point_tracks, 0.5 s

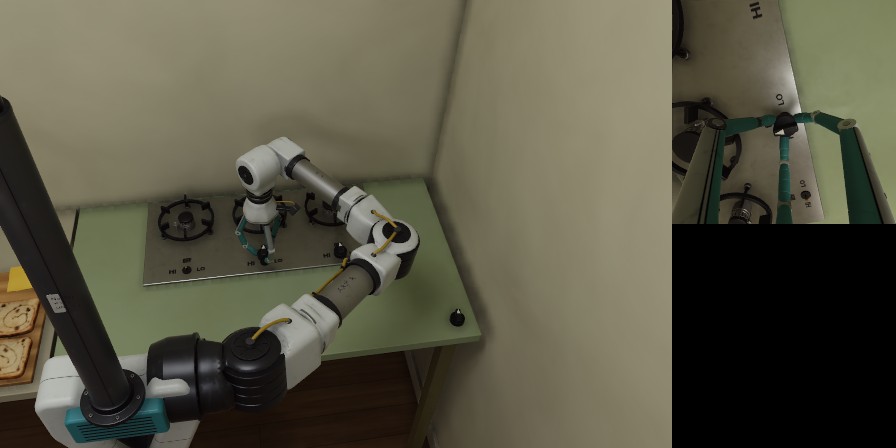R -185 74 1529, -4 68 73, -58 58 -58, 28, tips 0 -20 198, 19 11 199, -17 10 199. Base. Camera 1227, 3 -67 -74
0: (260.6, 219.6, 1.441)
1: (269.1, 246.0, 1.543)
2: (256.9, 257.5, 1.515)
3: (0.000, -0.020, 0.198)
4: (0.019, 0.011, 0.199)
5: (-0.017, 0.010, 0.199)
base: (0.000, 0.000, 0.000)

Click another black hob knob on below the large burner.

0: (260.9, 223.3, 1.451)
1: (267.5, 251.0, 1.548)
2: (259.1, 259.0, 1.529)
3: (0.000, -0.006, 0.194)
4: (-0.003, -0.002, 0.190)
5: (0.005, 0.000, 0.191)
